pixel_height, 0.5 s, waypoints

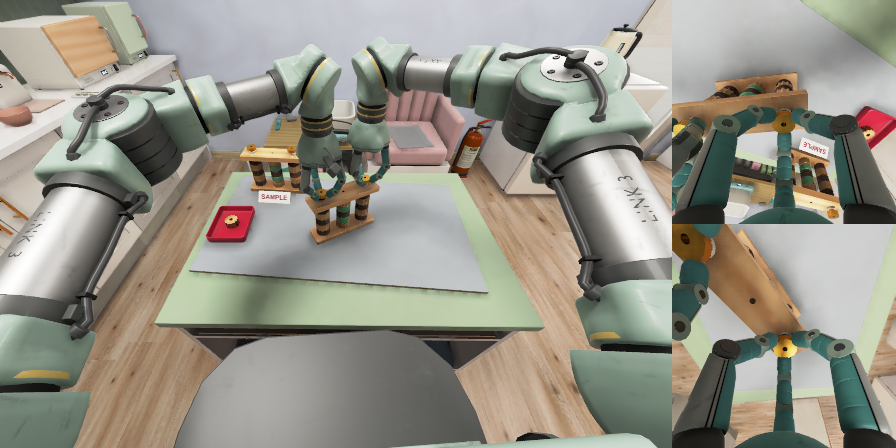R 71 365 509, 0 100 0, 62 0 79, 21, tips 0 -17 146, 16 9 146, -17 10 146. L -35 366 451, 0 100 0, -62 0 -78, 22, tips 0 18 146, 17 -9 146, -17 -9 146. Base. Camera 533, 0 73 69, 100 0 0

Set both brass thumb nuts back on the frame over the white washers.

R364176167500631500485t499507497i490498496m513492493 L320190167500630501486t500492497i491505496m509507495 B500500500
